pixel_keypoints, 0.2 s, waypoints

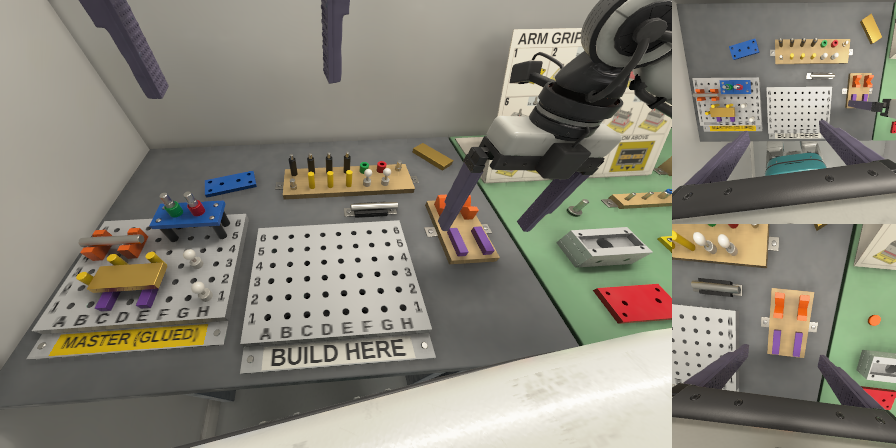R 249 -4 408, -4 66 75, 100 1 5, 128. L -72 -123 196, 0 63 78, 98 -16 13, 128. Base. Head -12 51. Camera 1253, 0 -63 -78

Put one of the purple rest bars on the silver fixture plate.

R678404506594496513679491511 L327051496500256498309280498 B500500500
